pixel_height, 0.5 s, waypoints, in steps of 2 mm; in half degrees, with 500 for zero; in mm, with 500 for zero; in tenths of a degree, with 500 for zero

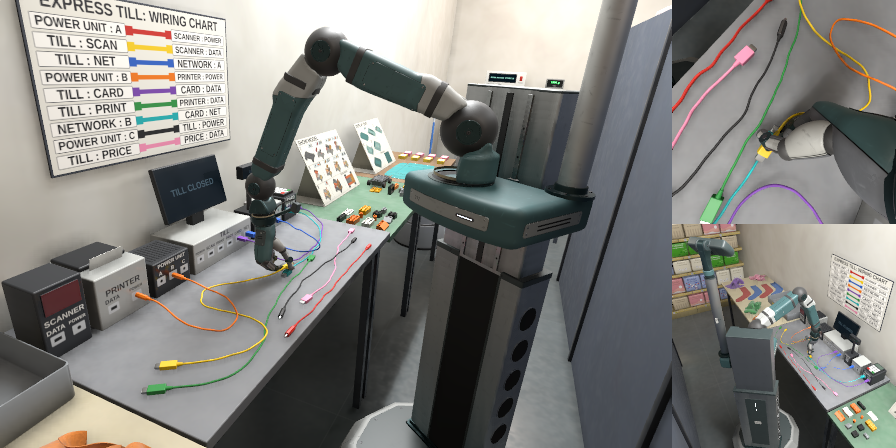R -126 521 1020, 38 78 49, -37 62 -70, 0, tips 51 47 116, 21 46 120, 5 37 70. Base. Camera 1343, 2 36 93, 100 -5 0

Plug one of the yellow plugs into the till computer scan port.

R280264412500500500500t497502500i499497498m500500500 B500500500
